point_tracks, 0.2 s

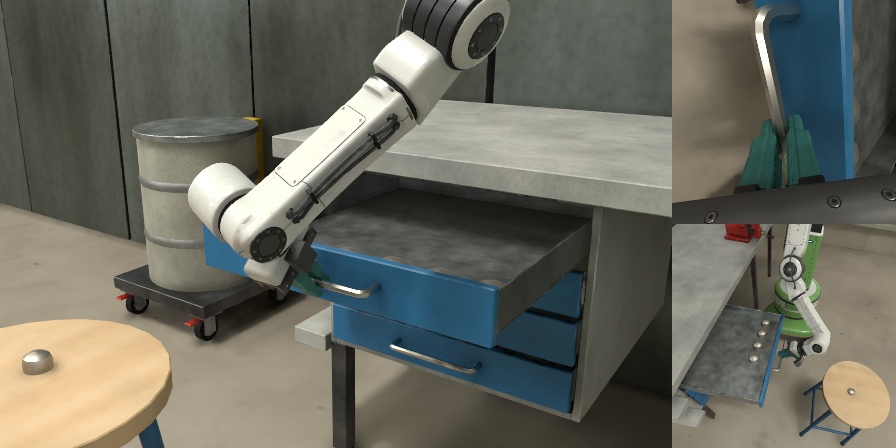R -31 84 993, 44 49 75, 41 -85 32, 12. Camera 410, -1 -95 -30
0: (270.6, 241.9, 0.903)
1: (308.7, 291.4, 0.988)
2: (318.1, 271.8, 0.998)

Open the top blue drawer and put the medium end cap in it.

0: (259.9, 246.8, 0.884)
1: (300.2, 293.6, 0.971)
2: (306.3, 281.0, 0.978)
